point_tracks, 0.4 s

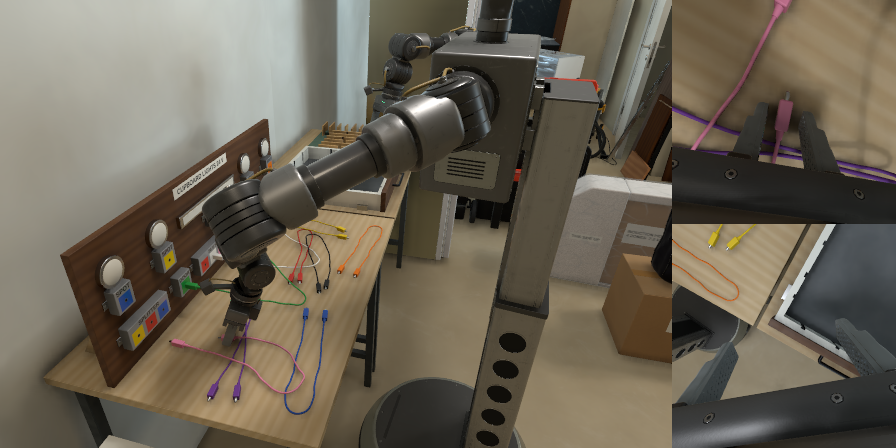R 153 -308 1519, -23 90 37, -45 -44 78, 101. L -250 259 1042, -37 81 46, 3 -49 87, 33. Base. Camera 1572, 0 -87 -49
0: (389.2, 97.9, 1.474)
1: (389.3, 138.2, 1.472)
2: (370.6, 128.3, 1.565)
10: (242.6, 296.0, 0.987)
11: (231.2, 325.6, 1.065)
12: (225.9, 341.4, 1.019)
base: (0.000, 0.000, 0.000)

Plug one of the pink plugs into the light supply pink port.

0: (389.2, 97.9, 1.474)
1: (389.3, 138.2, 1.472)
2: (370.5, 128.3, 1.565)
10: (242.7, 296.2, 0.987)
11: (229.6, 330.5, 1.051)
12: (227.6, 336.5, 1.034)
